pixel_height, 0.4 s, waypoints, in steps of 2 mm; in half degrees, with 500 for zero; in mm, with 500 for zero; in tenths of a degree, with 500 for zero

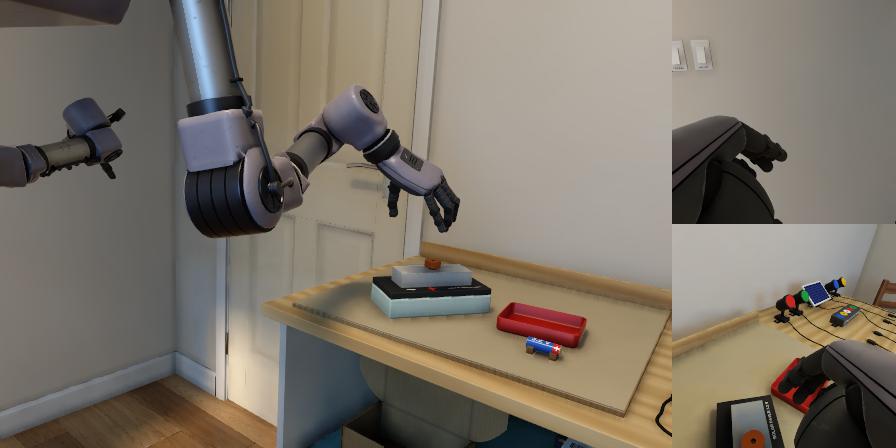R 157 159 929, 13 89 43, 95 1 -31, 80, tips 15 0 124, 25 95 126, 5 95 125, -15 94 122, -38 93 107. L -587 146 1309, 9 78 62, 87 24 -44, 96, tips 15 12 123, 26 -105 124, 5 -106 125, -16 -106 122, -40 -102 103. Base. Camera 1151, 1 20 98, 100 -5 0

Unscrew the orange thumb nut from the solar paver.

R425216492482507506466t501519499i500495500m500493499r500495500l501494502 L094166502 B500500500
